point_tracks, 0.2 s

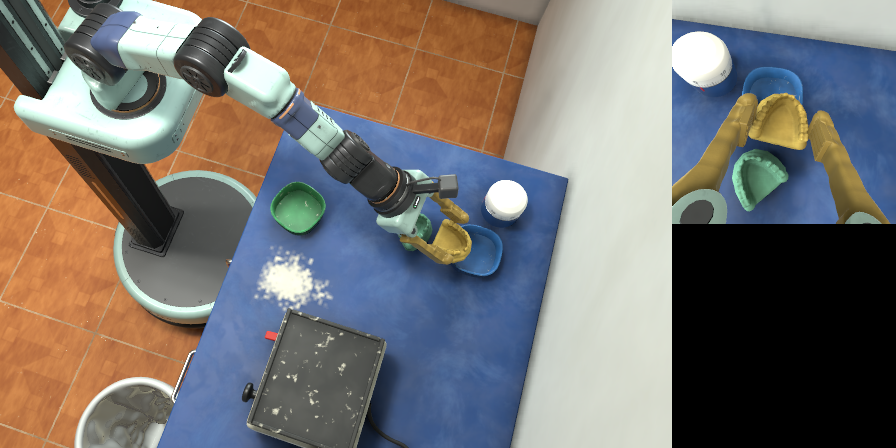R 166 17 956, 68 46 57, -40 89 -24, 51. Camera 978, 1 -35 -94
0: (396.2, 195.2, 0.888)
1: (455.7, 213.3, 0.965)
2: (438.6, 256.0, 0.948)

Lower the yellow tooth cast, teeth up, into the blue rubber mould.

0: (413.3, 198.1, 0.893)
1: (469.9, 215.3, 0.970)
2: (460.2, 253.3, 0.951)
